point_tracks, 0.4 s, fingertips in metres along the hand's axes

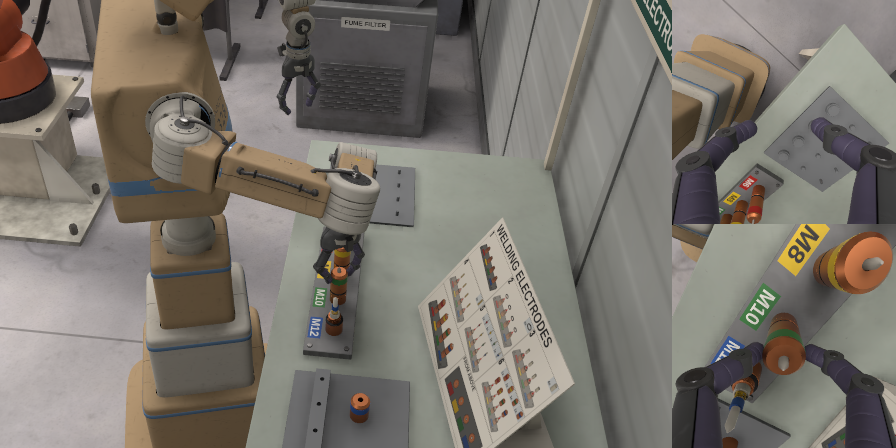R 7 110 1608, -3 75 66, 87 -30 38, 33, tips 0 -25 146, 0 25 146. L -97 -308 1893, -3 75 66, 79 -38 47, 49, tips 0 33 146, 0 -33 147. Base. Camera 1245, 4 -75 -66
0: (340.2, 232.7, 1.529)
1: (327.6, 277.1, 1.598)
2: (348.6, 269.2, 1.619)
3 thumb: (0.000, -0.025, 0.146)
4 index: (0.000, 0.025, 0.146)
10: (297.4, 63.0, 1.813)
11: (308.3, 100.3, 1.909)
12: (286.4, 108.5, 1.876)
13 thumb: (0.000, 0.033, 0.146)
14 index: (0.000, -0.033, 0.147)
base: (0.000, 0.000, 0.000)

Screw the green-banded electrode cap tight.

0: (340.4, 232.8, 1.529)
1: (335.8, 283.0, 1.585)
2: (340.7, 263.6, 1.631)
3 thumb: (0.000, -0.029, 0.146)
4 index: (0.000, 0.028, 0.146)
10: (297.5, 63.1, 1.813)
11: (308.4, 100.3, 1.909)
12: (286.5, 108.6, 1.876)
